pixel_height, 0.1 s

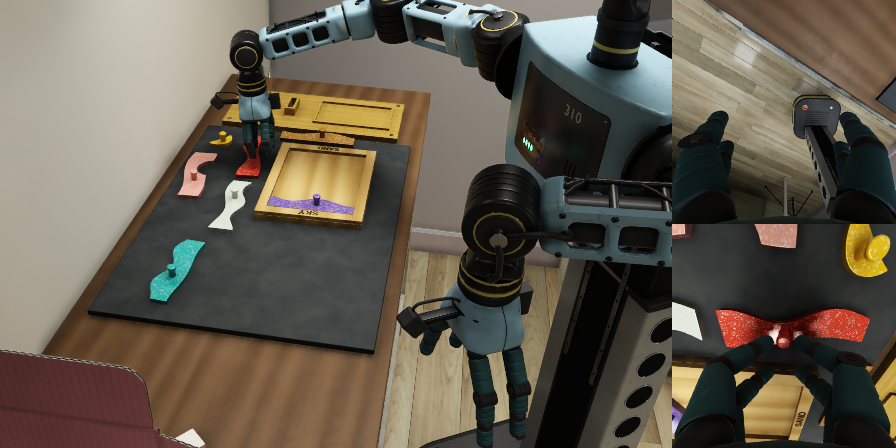R -140 811 1404, 10 99 0, 3 0 100, 21, tips 19 -18 131, 19 19 131, -19 19 131, -19 -19 131. L 157 594 541, 0 100 0, -34 0 94, 112, tips 19 66 131, 19 -66 131, -19 -66 131, -19 66 131. Base. Camera 858, 1 58 81, 100 -2 0

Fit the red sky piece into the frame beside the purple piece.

R261149039500500500491t500505500i500495500m500495500r500505500 L469383264 B500500500
